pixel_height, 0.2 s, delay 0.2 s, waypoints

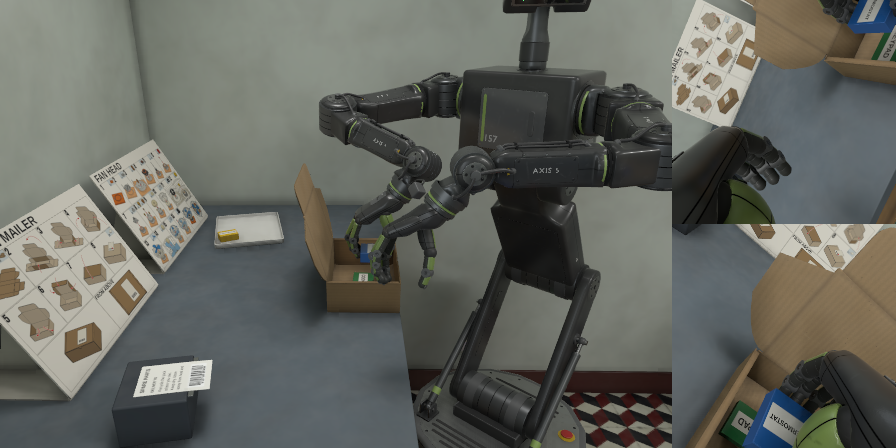R 72 478 1059, 0 100 0, -100 0 5, 50, tips 16 13 124, 21 78 125, 4 78 125, -13 78 122, -28 83 109. L 112 422 820, -8 96 -27, 90 -5 -43, 50, tips 15 -14 124, 21 -79 125, 4 -79 125, -12 -80 121, -27 -82 109. Base. Camera 605, -1 36 93, 100 2 0

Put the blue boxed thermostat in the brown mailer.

R362273072501500500485t500522496i500487498m500493498r500497500 L403277183500501501499t500500500i500500500m500500500 B500500501
